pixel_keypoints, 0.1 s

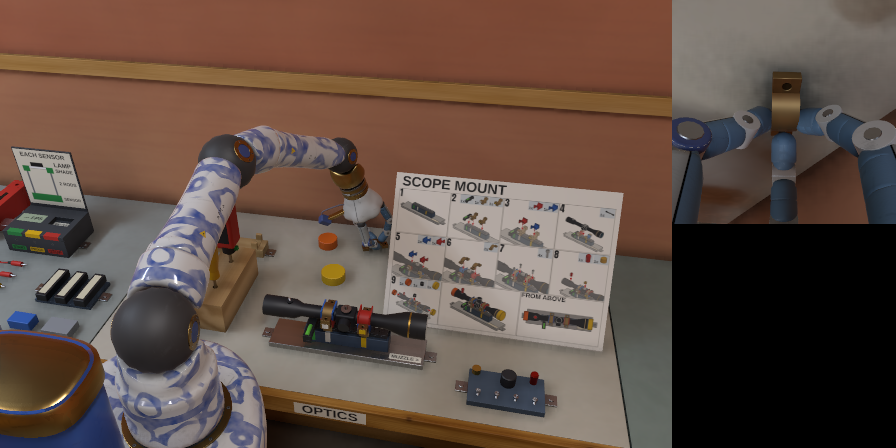R 96 36 1500, 35 71 61, 25 -70 67, 13, tips 0 -17 146, 13 10 146, -8 5 143. Base. Camera 915, -3 -82 -57

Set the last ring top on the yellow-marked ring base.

R523462498540524501540515496t500504498i495494497m500500500 B500500500
